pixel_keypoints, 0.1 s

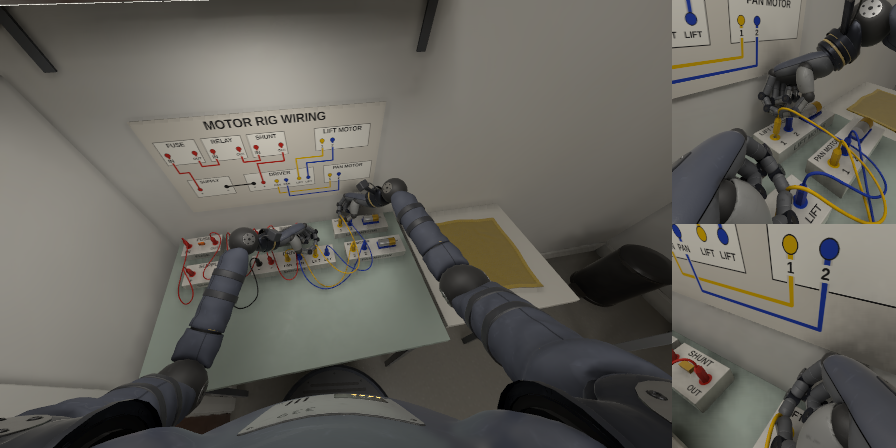R 13 -19 786, -51 75 41, -42 -64 64, 0, tips 17 39 107, 19 52 108, 6 45 62, -11 43 56, -22 42 50. L -62 74 708, 66 59 47, -34 79 -52, 0, tips 18 -40 107, 19 -52 108, 7 -45 62, -11 -43 56, -22 -42 51. Base. Camera 676, 0 -63 -78

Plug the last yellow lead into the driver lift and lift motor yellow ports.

R521448505504494498501487507t502511494i502490494r500500500l500500500 L450501502478538503481530502t501484489i503516488m500500500r500500500l500500500 B500500500
